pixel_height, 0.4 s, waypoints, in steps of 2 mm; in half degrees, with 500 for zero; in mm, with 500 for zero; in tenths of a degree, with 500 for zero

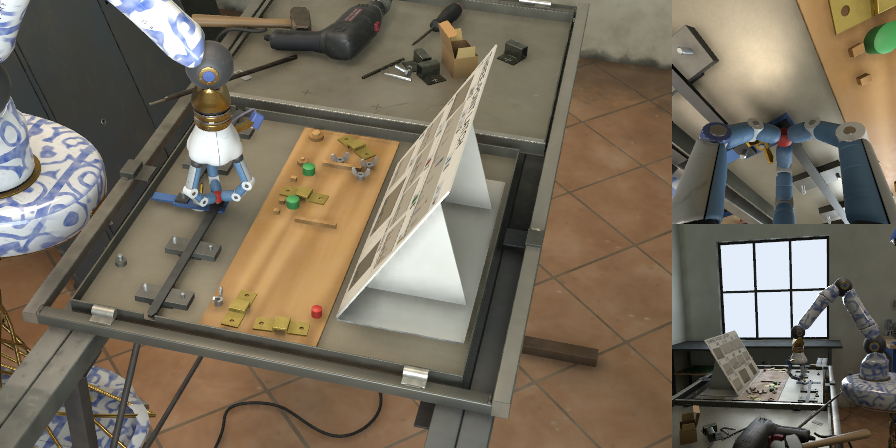R -183 1098 1506, 0 100 -1, 26 -1 -97, 11, tips 0 -13 132, 12 6 132, -12 7 131. Base. Camera 2024, 1 61 80, 100 -1 0

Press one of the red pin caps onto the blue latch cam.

R217202459500500500489t500506497i490496493m509495494
